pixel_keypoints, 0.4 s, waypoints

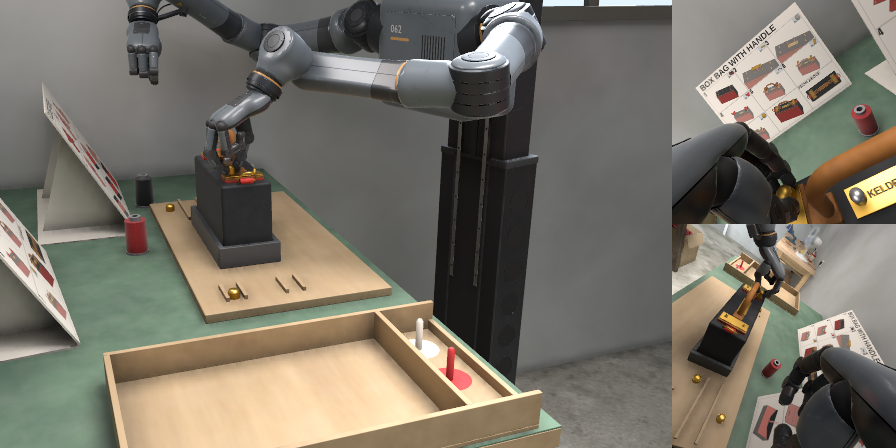R -404 -307 1624, -1 95 32, 12 32 -94, 9, tips 17 29 107, 25 64 109, 6 44 75, -13 40 67. L -188 -105 1317, -1 95 32, 85 -16 50, 9, tips 17 -36 122, 25 -61 124, 6 -62 123, -13 -41 60. Base. Camera 519, 1 -95 -32

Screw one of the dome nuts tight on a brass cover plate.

R312206500317289502316292498t500500501i500500500m500500500r500500500 L393310499401412491390410506t503477491i499511496m500512495r500499498 B500500500
